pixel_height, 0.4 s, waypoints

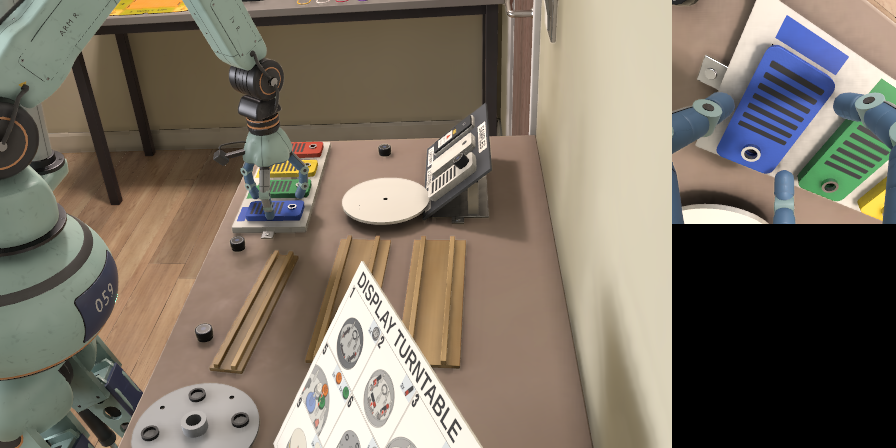R -192 763 1337, -1 100 0, 13 0 99, 84, tips 0 -50 147, 43 25 147, -43 25 146. Base. Camera 803, -5 53 85, 100 10 0

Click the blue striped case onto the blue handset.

R273195046500500500472t500516500i487493500m513493500
